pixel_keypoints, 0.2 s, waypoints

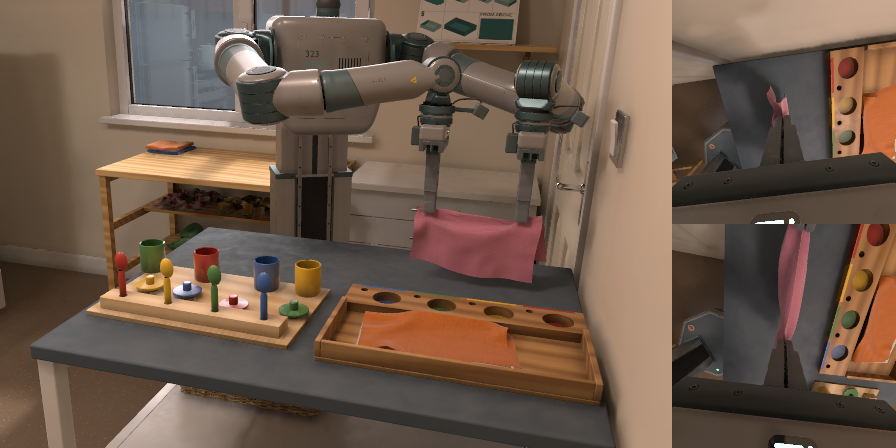R 189 -36 1277, -4 97 25, -24 24 -94, 2. L 363 -16 1235, -4 97 25, -25 24 -94, 2. Base. Camera 505, 3 -95 -30

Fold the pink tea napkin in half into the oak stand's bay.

R594382497590470492589473496 L689394496682487495682484491 B500500500
